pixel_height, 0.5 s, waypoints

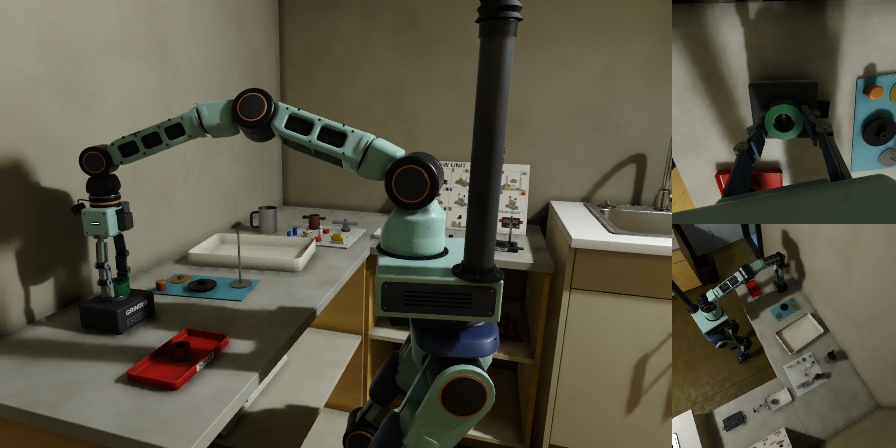R -505 396 1010, 0 100 0, 7 -1 100, 57. Camera 494, 0 24 97, 100 -1 0

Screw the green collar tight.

R114282097500598500486
